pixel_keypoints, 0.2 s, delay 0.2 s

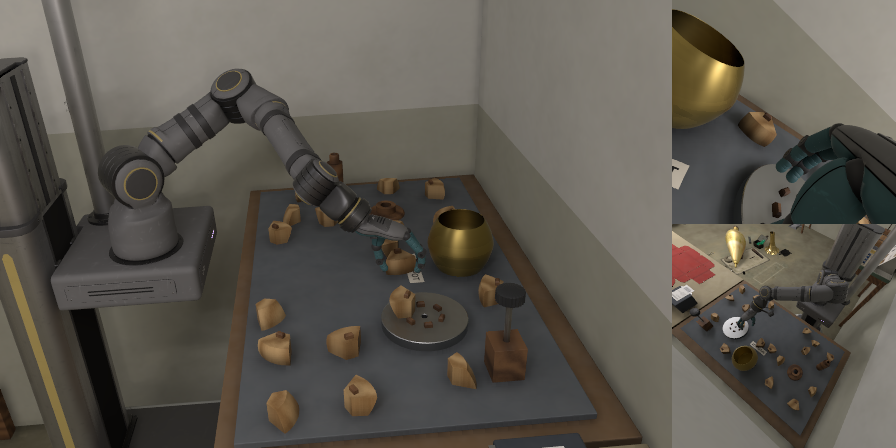R 117 74 1159, 27 85 46, 91 -8 -40, 51, tips 13 7 105, 18 70 106, 3 71 105. Base. Camera 694, -5 -89 -46

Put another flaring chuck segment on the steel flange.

R539449567537518581574511588t500500500i500500500m500500500 B500500500
